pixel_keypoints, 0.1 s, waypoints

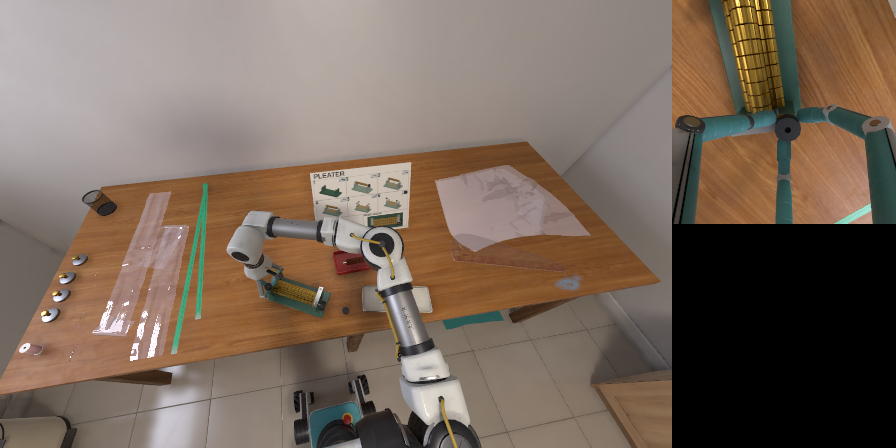R -241 224 903, 0 58 82, -83 45 -32, 26, tips 0 -16 199, 18 12 199, -17 10 199. Camera 1762, 0 -58 -82

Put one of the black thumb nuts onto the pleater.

R425570500438582506427600493t500496500i503501500m499502500
